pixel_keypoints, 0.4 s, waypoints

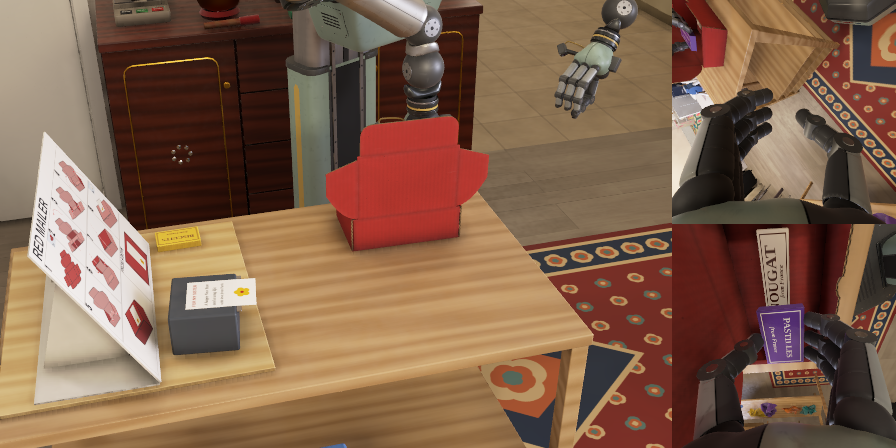R 167 -88 1776, 3 86 51, -21 -49 84, 45, tips 0 -33 145, 23 30 146, 0 30 147, -23 30 147. L 523 -258 1981, -44 90 1, 55 26 79, 27, tips 0 23 145, 23 -21 147, 0 -21 146, -23 -21 146. Base. Camera 934, -2 -86 -51

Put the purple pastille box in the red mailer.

R585387512588477515580459508t500510498i500494499m500495499r500494499 L758251500738329498732319501t500500500i500500500m500500500r500500500 B500500500
